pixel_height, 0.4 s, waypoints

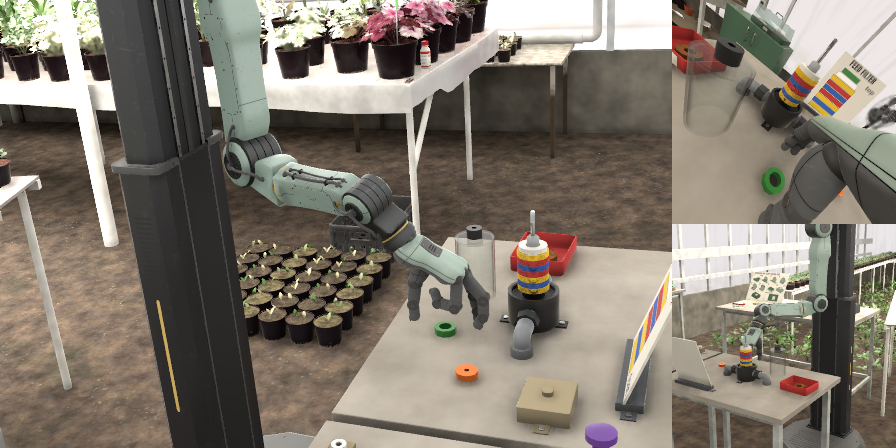R 128 777 1436, 0 100 0, 95 0 -32, 99, tips 19 -1 149, 30 115 152, 8 119 150, -13 48 80. Base. Camera 815, -3 37 93, 100 9 0

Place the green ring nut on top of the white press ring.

R444323018500500500470t500517500i501488498m500482500r500500500 B500500499
